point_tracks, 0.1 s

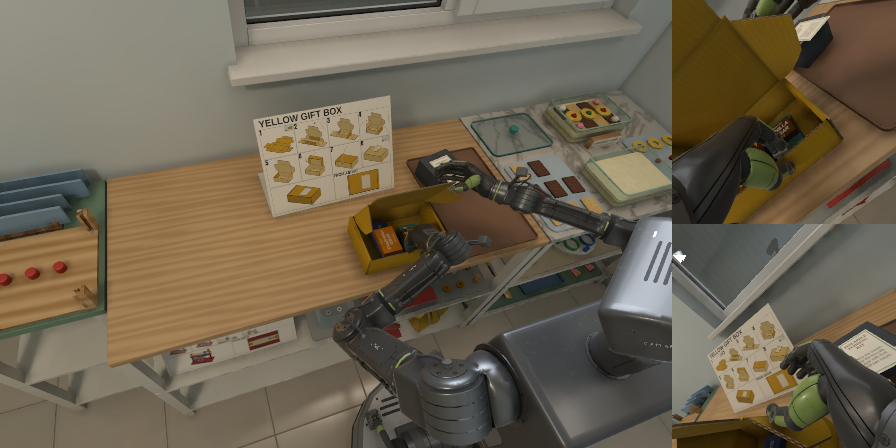R 303 -127 1091, -99 16 5, -10 -82 56, 52, tips 15 15 124, 21 83 125, 4 83 125, -13 83 121, -28 85 109. L 246 76 1099, -8 56 83, 19 82 -54, 0, tips 16 -40 124, 22 -52 124, 8 -51 125, -13 -49 121, -28 -50 109. Base. Camera 980, 7 -57 -82
0: (484.3, 171.1, 1.084)
1: (445.1, 188.1, 1.070)
2: (438.5, 168.8, 1.111)
3: (0.015, 0.015, 0.124)
4: (0.021, 0.083, 0.125)
5: (0.004, 0.083, 0.125)
6: (-0.013, 0.083, 0.121)
7: (-0.028, 0.085, 0.109)
10: (433.2, 226.5, 1.000)
11: (422.1, 252.6, 1.093)
12: (419.9, 246.6, 1.104)
13: (0.016, -0.040, 0.124)
14: (0.022, -0.052, 0.124)
15: (0.008, -0.051, 0.125)
16: (-0.013, -0.049, 0.121)
17: (-0.028, -0.050, 0.109)
base: (0.000, 0.000, 0.000)

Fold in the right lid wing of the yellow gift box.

0: (482.3, 172.1, 1.083)
1: (443.5, 190.1, 1.067)
2: (436.1, 168.7, 1.112)
3: (0.016, 0.007, 0.124)
10: (432.4, 228.8, 1.009)
11: (421.5, 254.9, 1.101)
12: (419.3, 249.0, 1.112)
13: (0.021, -0.078, 0.102)
14: (0.020, -0.034, 0.115)
15: (0.005, -0.038, 0.118)
16: (-0.012, -0.044, 0.119)
